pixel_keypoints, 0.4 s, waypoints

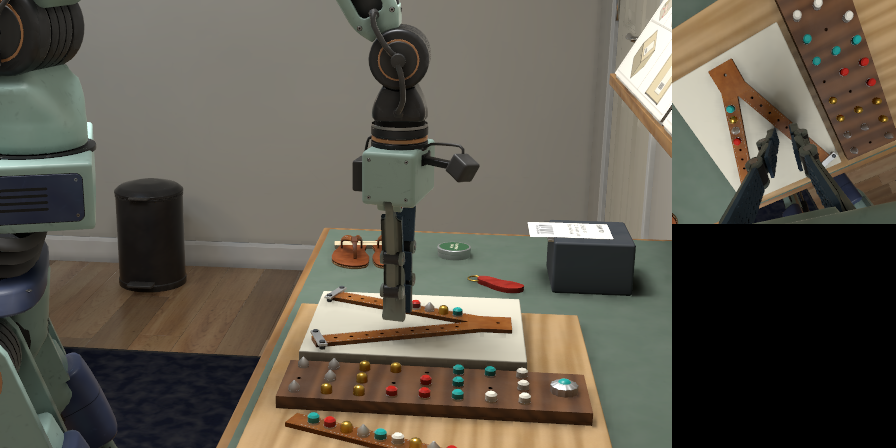R 72 87 1250, 1 96 27, -33 26 -91, 20. Base. Camera 498, 0 -96 -27

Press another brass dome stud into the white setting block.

R530502414532653418527673414 B500500500
